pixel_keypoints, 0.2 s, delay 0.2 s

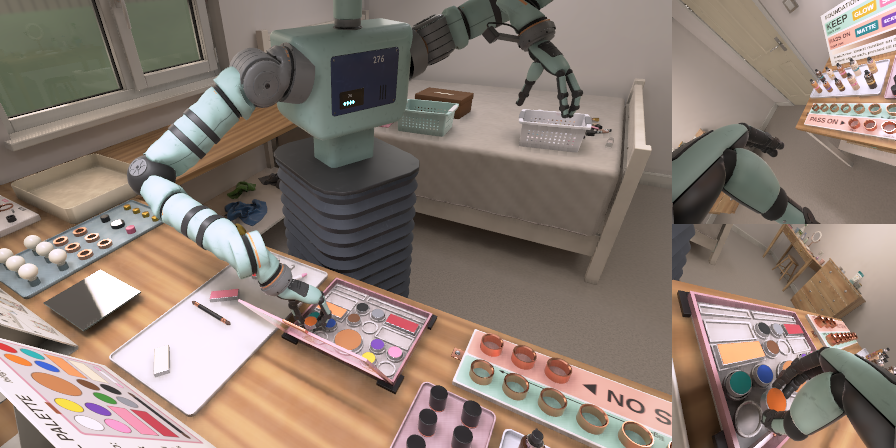R -53 198 811, 4 84 54, 100 1 -9, 22, tips 13 23 104, 20 57 105, 6 57 105. L 397 -226 759, 4 85 53, -52 -44 73, 81, tips 13 10 103, 18 -89 104, 3 -90 105. Base. Camera 642, -4 -84 -53

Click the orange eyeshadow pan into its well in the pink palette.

R476581486475646489487650485t501510497i500495499m500495498 L720222500 B500500500
